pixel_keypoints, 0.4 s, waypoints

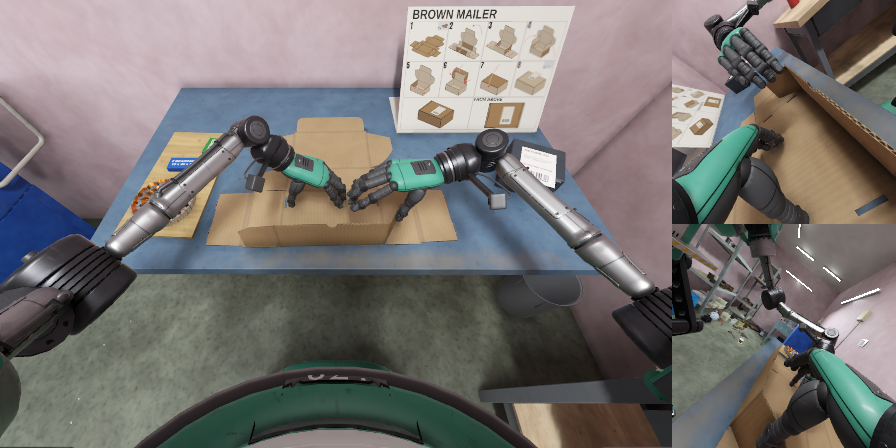R 86 -28 539, -51 55 66, -85 -19 -49, 96, tips 17 -13 123, 21 104 125, 4 106 125, -12 107 122, -28 103 103. L -47 -50 635, 3 55 84, -100 2 2, 96, tips 15 12 122, 21 -104 125, 4 -106 125, -12 -106 122, -28 -105 102. Base. Head 0 52. Camera 1335, 0 -56 -83

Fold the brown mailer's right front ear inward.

R551420512535487507491471515t497501500i500502500m500500500l500501499 L474421521455474513499475517t499496501i500498500m503515502l500500500 B500500500
